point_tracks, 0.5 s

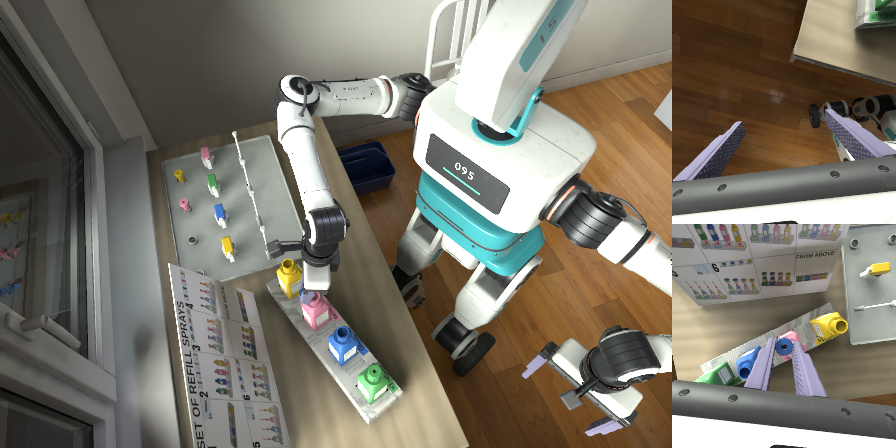R -66 148 1002, -18 56 81, -5 -83 56, 26. L 426 333 867, 2 56 83, -66 -61 43, 128. Base. Camera 1168, -2 -56 -83
0: (313.0, 263.9, 0.905)
1: (305.2, 300.0, 0.989)
2: (304.9, 280.9, 1.015)
10: (586.4, 380.8, 0.768)
11: (526.2, 368.8, 0.899)
12: (594.3, 429.5, 0.835)
base: (0.000, 0.000, 0.000)

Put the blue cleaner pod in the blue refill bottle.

0: (353.8, 292.1, 0.867)
1: (341.9, 321.7, 0.958)
2: (341.2, 312.4, 0.970)
10: (586.5, 380.9, 0.768)
11: (526.2, 368.8, 0.899)
12: (594.2, 429.5, 0.835)
base: (0.000, 0.000, 0.001)
